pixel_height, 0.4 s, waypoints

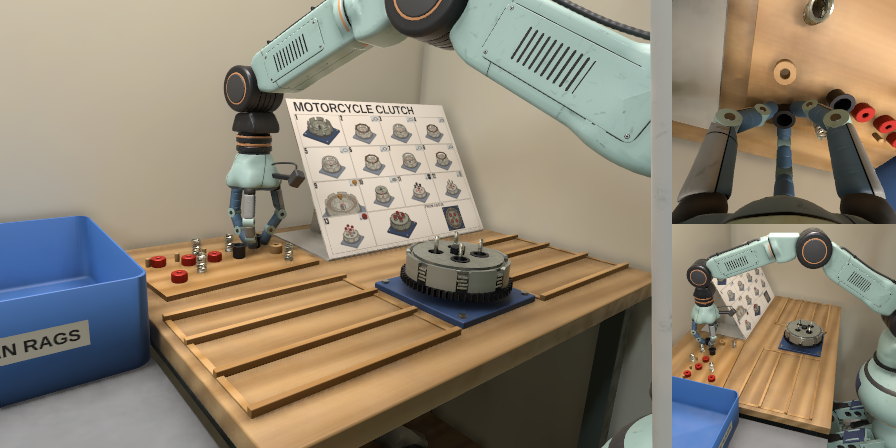R -135 233 814, 0 100 0, -88 0 -48, 17, tips 0 -17 147, 14 8 147, -14 8 147. Base. Camera 258, 1 24 97, 100 -4 0

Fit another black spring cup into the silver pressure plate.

R254233033499499501484t500505497i494496497m506496497 B500500500
